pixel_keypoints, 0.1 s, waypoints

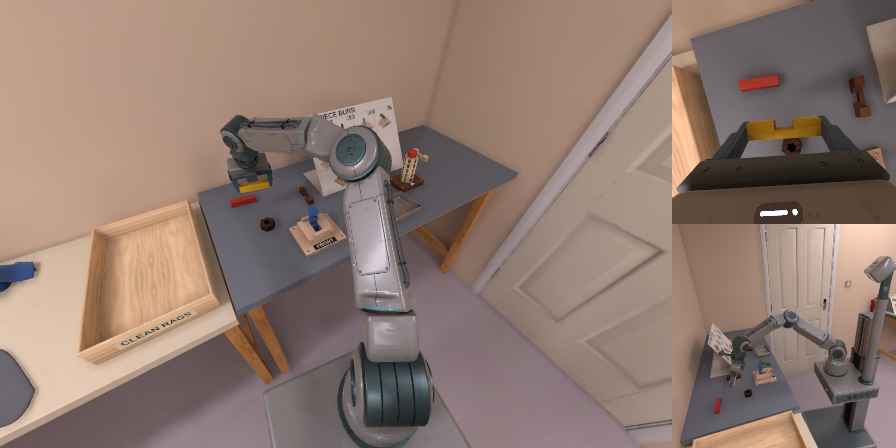R -273 -130 829, -12 44 89, 94 -25 25, 95. Base. Camera 635, 0 -70 -71

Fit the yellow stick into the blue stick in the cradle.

R412399467409435496441437453 B500500500
